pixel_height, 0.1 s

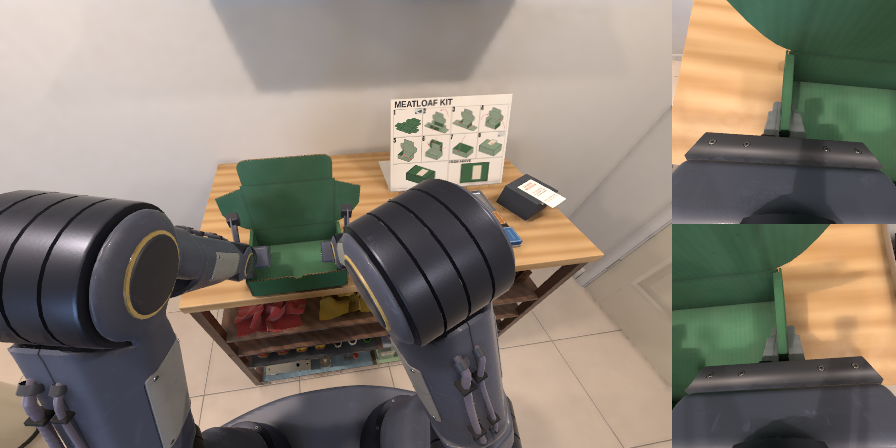R 14 578 441, -8 80 60, 99 0 14, 9. L -215 579 415, -9 80 60, 99 0 14, 9. Base. Head -8 47. Camera 623, 0 73 68, 100 0 0

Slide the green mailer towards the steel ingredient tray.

R339249045500500500491 L254257044500499500491 B524450499
